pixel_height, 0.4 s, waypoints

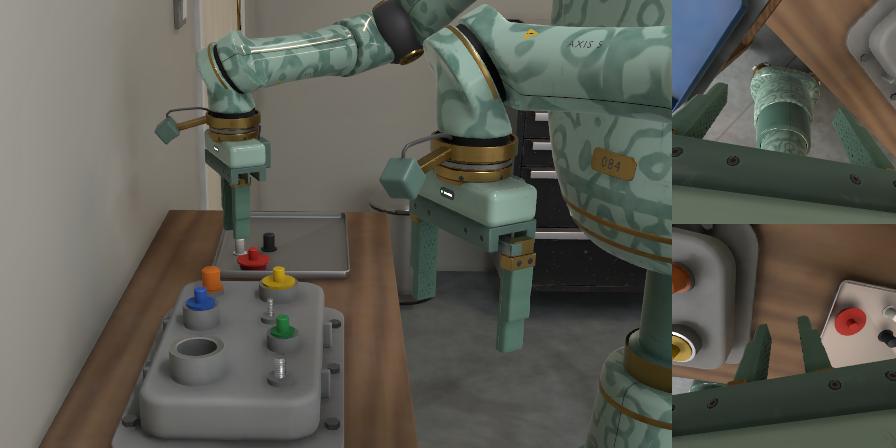R -128 417 1204, 0 100 0, -41 0 91, 29. L 113 334 753, 0 100 0, -49 0 87, 110. Base. Camera 525, 0 33 95, 100 -1 0

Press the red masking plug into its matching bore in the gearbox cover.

R251218080500500500499 L463308191 B500500500
